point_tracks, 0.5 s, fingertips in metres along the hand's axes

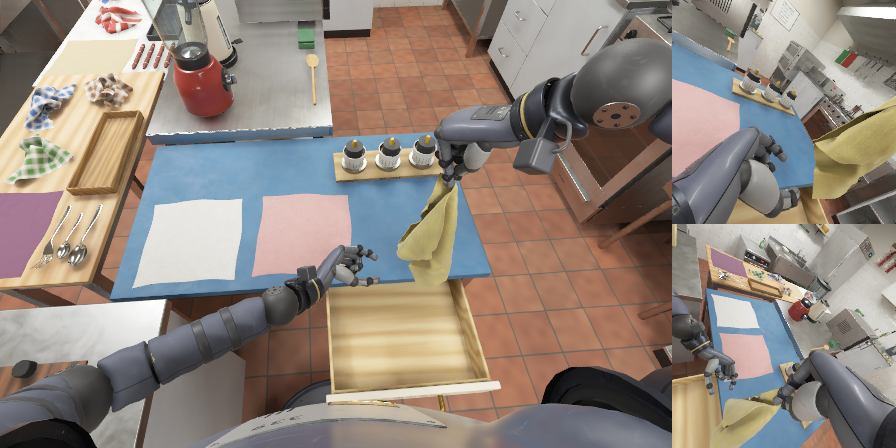R 166 -69 477, 0 53 85, -73 -58 37, 0, tips 7 45 123, 19 39 121, 6 45 62, -10 43 56, -22 41 51. L 81 96 693, 95 18 27, 2 79 -62, 25, tips 15 -19 124, 16 -74 125, 6 -43 74, -10 -40 66, -22 -39 59. Base. Head -5 58. Camera 1610, 0 -53 -85
0: (475.5, 110.3, 0.376)
1: (451.5, 180.5, 0.473)
2: (440.1, 173.5, 0.481)
3 thumb: (0.007, 0.045, 0.123)
4 index: (0.019, 0.039, 0.121)
5 middle: (0.006, 0.045, 0.062)
6 ring: (-0.010, 0.043, 0.056)
7 little: (-0.022, 0.041, 0.051)
10: (319.4, 258.6, 0.661)
11: (373.2, 276.0, 0.680)
12: (371.2, 258.2, 0.707)
13 thumb: (0.015, -0.019, 0.124)
14 index: (0.016, -0.074, 0.125)
15 middle: (0.006, -0.043, 0.074)
16 ring: (-0.010, -0.040, 0.066)
17 little: (-0.022, -0.039, 0.059)
base: (0.000, 0.000, 0.000)
head: (-0.088, 1.011)

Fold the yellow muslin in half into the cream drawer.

0: (475.5, 110.2, 0.375)
1: (451.5, 180.4, 0.473)
2: (440.1, 173.4, 0.480)
3 thumb: (0.016, 0.055, 0.120)
4 index: (0.020, 0.036, 0.120)
5 middle: (0.006, 0.045, 0.063)
7 little: (-0.021, 0.041, 0.051)
10: (341.8, 255.8, 0.696)
11: (392.1, 280.1, 0.695)
12: (392.8, 263.4, 0.725)
14 index: (0.015, -0.074, 0.125)
17 little: (-0.021, -0.039, 0.059)
